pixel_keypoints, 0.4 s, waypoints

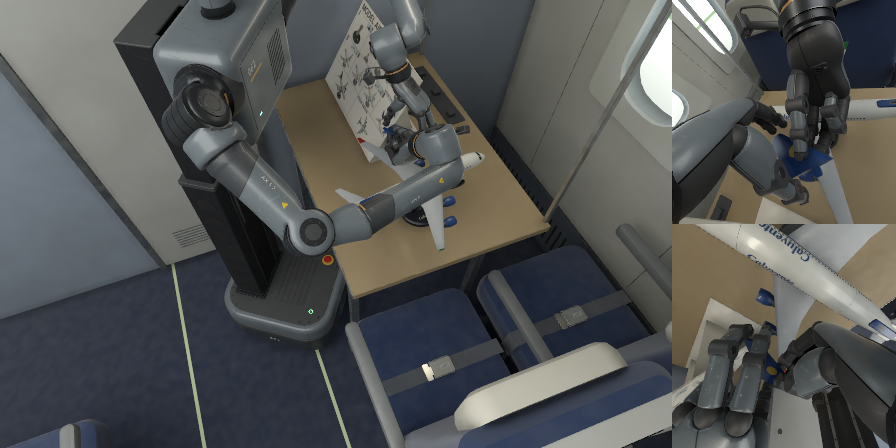R 152 -229 1170, -36 -68 64, -12 71 69, 0, tips 17 40 124, 24 57 124, 6 55 125, -13 42 57. L 177 -242 1185, -12 59 80, -87 -45 20, 88, tips 16 5 123, 28 -98 125, 6 -101 125, -13 -41 62. Base. Camera 1939, -6 -55 -84

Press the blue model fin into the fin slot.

R581406500559357498558371502t502520492i499491496m500489495r500501499 L584288484554336484589359486t500501500i500499500m500501500r500501504 B500500500
